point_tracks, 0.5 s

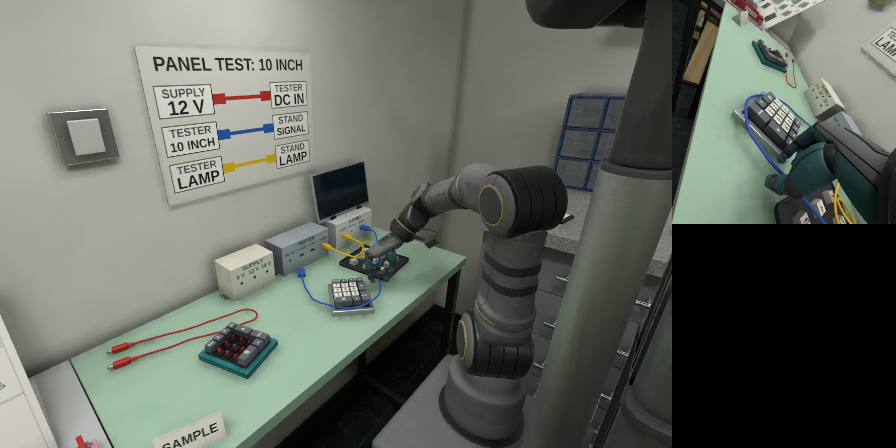R 104 130 843, 2 92 39, -100 4 -4, 10, tips 13 23 104, 13 55 105, 5 37 62. Base. Camera 481, -2 -92 -39
0: (380.0, 231.5, 0.796)
1: (384.7, 276.8, 0.843)
2: (372.2, 277.4, 0.842)
3: (0.013, 0.023, 0.104)
4: (0.013, 0.055, 0.105)
5: (0.005, 0.037, 0.062)
base: (0.000, 0.000, 0.000)

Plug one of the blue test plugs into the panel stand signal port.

0: (380.0, 232.2, 0.796)
1: (383.0, 277.5, 0.843)
2: (373.8, 277.9, 0.842)
3: (0.013, 0.028, 0.104)
4: (0.013, 0.049, 0.105)
